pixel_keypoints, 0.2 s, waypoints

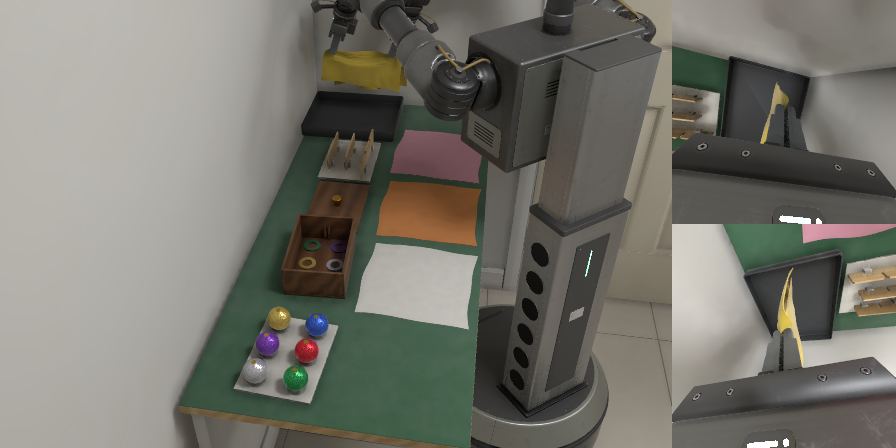R 167 -509 2096, -24 61 75, -20 73 -66, 2. L -7 -528 2131, -24 61 76, 20 -73 65, 3. Base. Camera 1120, -4 -79 -61

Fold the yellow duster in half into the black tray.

R568193500556241499554245502 L506188500498234502495243499 B500500501
